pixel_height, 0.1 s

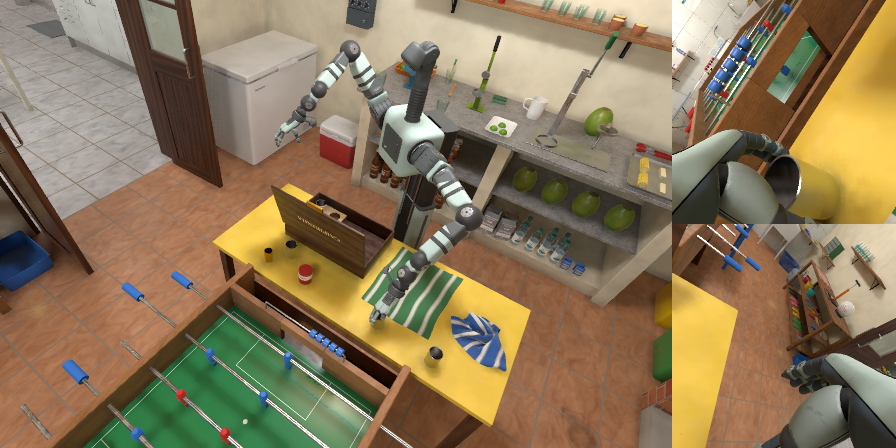R -140 963 1457, 0 100 0, -93 0 -37, 81, tips 13 -10 103, 18 89 104, 3 90 105, -11 90 102. L 265 1221 738, 0 100 0, 69 0 72, 69, tips 13 1 105, 20 -80 105, 5 -80 105, -8 -34 55. Base. Camera 1281, 6 71 70, 100 -8 0

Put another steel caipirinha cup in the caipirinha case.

R288142319500500500500 L378313061500500500496t500497500i500503500m500503500r500500500 B500500500
